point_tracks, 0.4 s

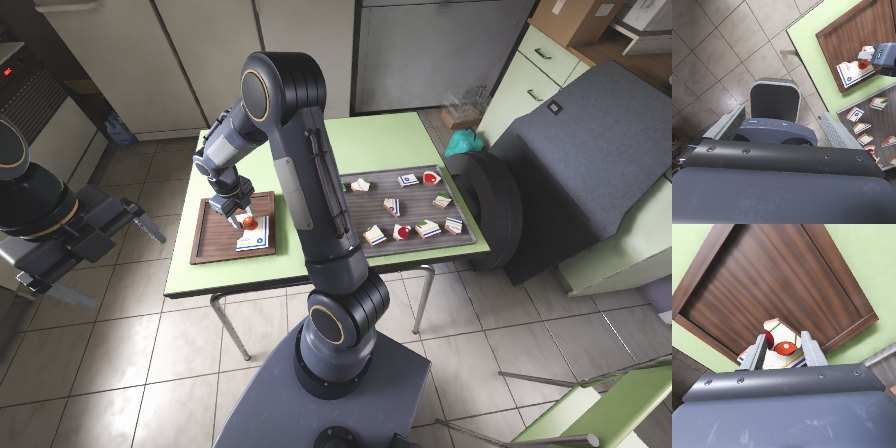R -272 -20 783, -1 57 82, 50 -71 49, 49. L -320 63 403, 0 57 82, 49 -72 49, 110. Base. Head -60 55. Camera 686, 0 -57 -82
0: (229.0, 188.7, 0.684)
1: (234.1, 224.7, 0.766)
2: (249.9, 208.2, 0.800)
10: (54.4, 218.6, 0.304)
11: (158.4, 233.2, 0.435)
12: (81.6, 301.8, 0.371)
base: (0.000, 0.000, 0.000)
head: (-1.053, 0.968)

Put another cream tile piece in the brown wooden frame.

0: (230.2, 191.3, 0.692)
1: (236.4, 225.3, 0.777)
2: (249.6, 211.4, 0.805)
10: (54.5, 218.7, 0.304)
11: (158.5, 233.1, 0.435)
12: (81.8, 301.8, 0.371)
head: (-1.052, 0.968)
